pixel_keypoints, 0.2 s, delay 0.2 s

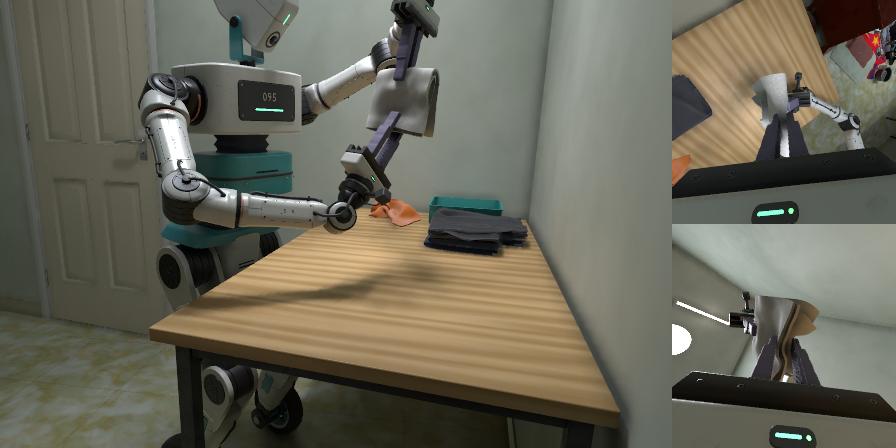R 136 -223 989, 50 -82 29, 47 54 70, 27. L 144 -319 969, -22 97 -2, -61 -16 -77, 12. Base. Camera 1120, 2 -98 -22

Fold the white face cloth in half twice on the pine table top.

R534414502558345509563359496 L577200500562276503567283497 B500500500
